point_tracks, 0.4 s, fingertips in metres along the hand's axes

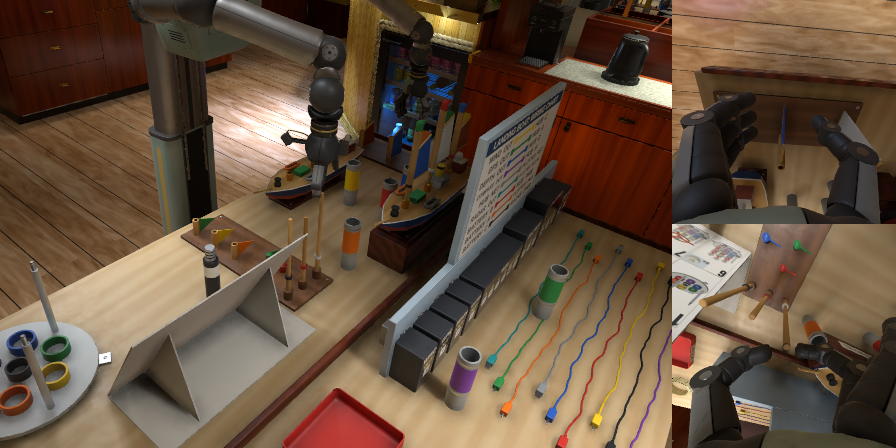R -39 -81 1201, -8 82 57, 14 -56 82, 24, tips 0 -22 129, 23 102 129, 0 19 130, -23 102 129. L 286 -412 1937, -5 79 61, 78 41 -46, 63, tips 0 41 145, 23 -40 146, 0 -40 147, -23 -39 146. Base. Camera 1726, 7 -82 -57
0: (321.9, 142.3, 1.133)
1: (316.9, 193.4, 1.183)
2: (320.1, 184.0, 1.219)
3 thumb: (0.000, -0.022, 0.129)
4 index: (0.023, 0.102, 0.129)
5 middle: (0.000, 0.019, 0.130)
6 ring: (-0.023, 0.102, 0.129)
10: (415.3, 83.9, 1.863)
11: (420.0, 117.7, 1.917)
12: (401.3, 110.7, 1.956)
13 thumb: (0.000, 0.041, 0.145)
14 index: (0.023, -0.040, 0.146)
15 middle: (0.000, -0.040, 0.147)
16 ring: (-0.023, -0.039, 0.146)
base: (0.000, 0.000, 0.000)

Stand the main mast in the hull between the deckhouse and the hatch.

0: (324.3, 151.3, 1.149)
1: (319.2, 201.3, 1.200)
2: (322.3, 191.8, 1.236)
4 index: (0.023, 0.101, 0.129)
5 middle: (0.000, 0.020, 0.131)
10: (415.4, 84.0, 1.863)
11: (420.1, 117.8, 1.917)
12: (401.3, 110.8, 1.956)
13 thumb: (0.000, 0.042, 0.145)
16 ring: (-0.023, -0.040, 0.146)
